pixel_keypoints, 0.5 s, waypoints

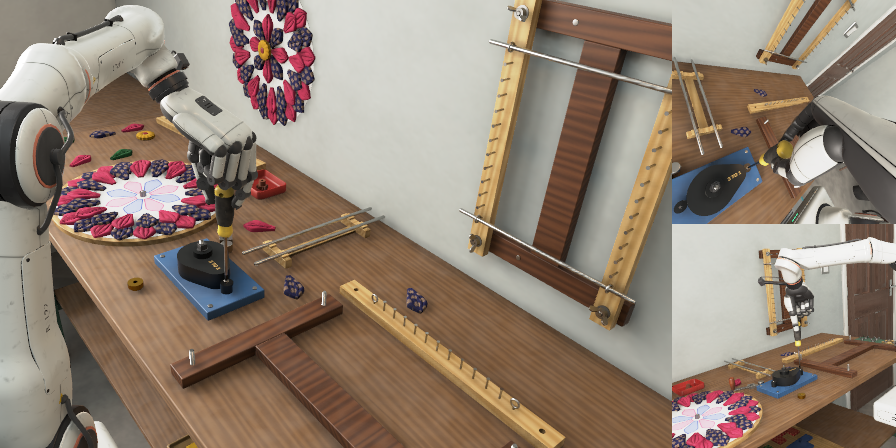R -194 -48 1050, -6 89 46, 96 17 -21, 12, tips 21 42 176, 22 89 178, 9 64 89, -14 61 79, -31 59 73. Base. Camera 1524, 5 -86 -50

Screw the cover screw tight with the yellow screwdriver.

R389362504384458503393463501t504537486i506465486m500499501r500499501l501500501 B500499500
